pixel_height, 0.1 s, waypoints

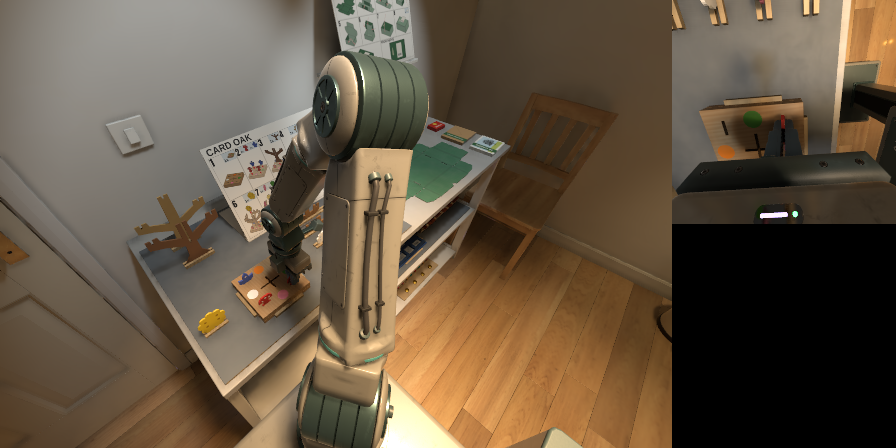R -113 633 443, 0 100 0, 71 0 -71, 3. Base. Camera 684, 0 70 72, 100 0 0

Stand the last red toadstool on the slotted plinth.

R293277052500500499523 B500500499
